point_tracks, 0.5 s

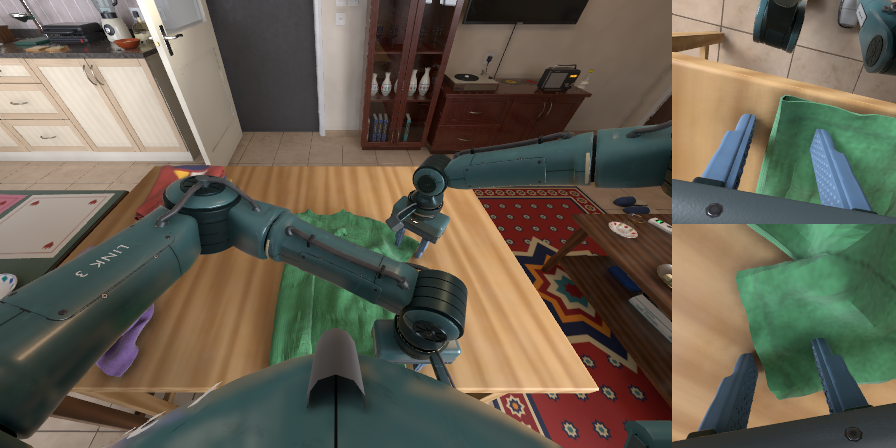R 178 56 604, -1 70 72, -76 -47 45, 46. L 110 237 423, 0 71 71, -100 0 0, 46. Base. Head 0 45. Camera 1280, 0 -71 -71
0: (420.6, 209.7, 0.518)
1: (420.3, 252.8, 0.589)
2: (396.3, 239.0, 0.619)
10: (415.5, 334.1, 0.338)
11: (380.2, 361.4, 0.423)
12: (418.6, 361.4, 0.423)
base: (0.000, 0.000, 0.000)
head: (0.000, 0.787)

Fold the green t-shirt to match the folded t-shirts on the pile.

0: (419.4, 208.6, 0.525)
1: (415.5, 249.3, 0.601)
2: (399.6, 240.4, 0.621)
10: (414.4, 334.9, 0.339)
11: (393.1, 361.9, 0.424)
12: (404.8, 361.8, 0.424)
